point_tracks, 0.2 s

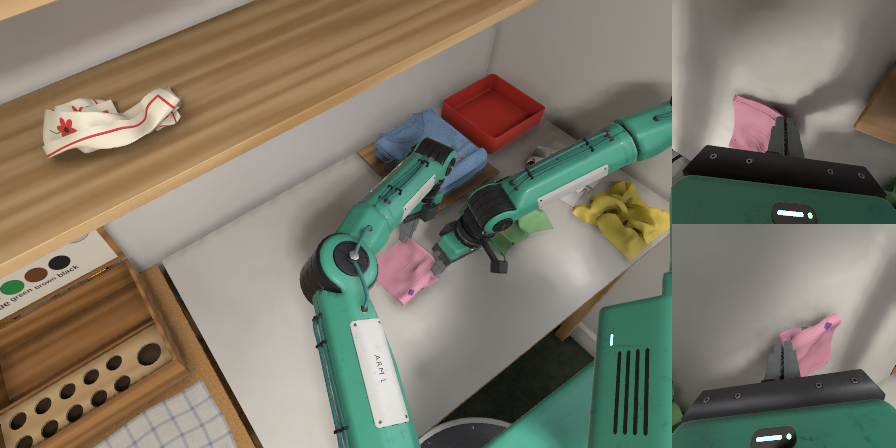R 225 97 1020, -33 61 72, -77 27 -58, 2. L 162 28 1076, -17 77 61, 76 -28 58, 3. Base. Camera 938, -7 -58 -81
0: (466.4, 235.1, 0.934)
1: (440.6, 265.7, 1.027)
2: (434.1, 268.9, 1.014)
10: (419.5, 192.9, 1.003)
11: (408.1, 233.7, 1.082)
12: (401.4, 236.6, 1.069)
base: (0.000, 0.000, 0.000)

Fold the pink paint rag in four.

0: (470.1, 235.5, 0.947)
1: (443.3, 266.0, 1.039)
2: (437.4, 269.0, 1.027)
10: (423.7, 193.7, 1.015)
11: (410.8, 234.2, 1.093)
12: (405.1, 236.7, 1.082)
